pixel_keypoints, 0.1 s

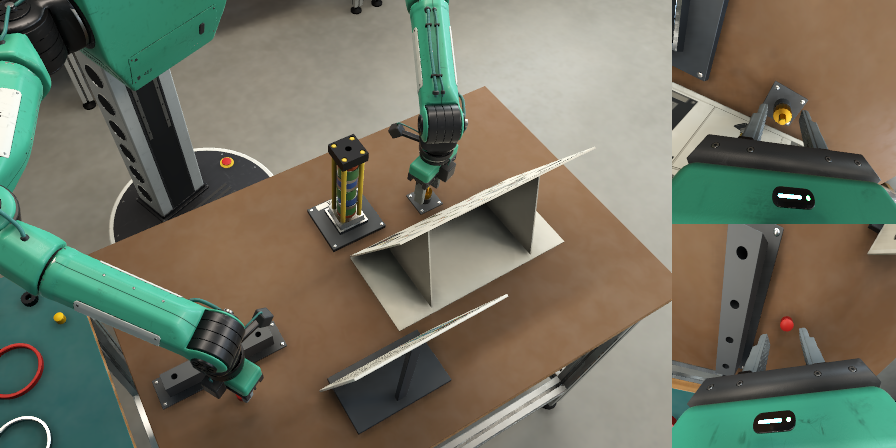R -178 286 1044, -1 55 83, 86 43 -28, 44. L 200 -74 1309, 0 56 83, 65 -63 43, 48. Camera 1080, 0 -56 -83

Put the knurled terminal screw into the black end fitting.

R388705498384728498413755498 L597394498598434498580462498
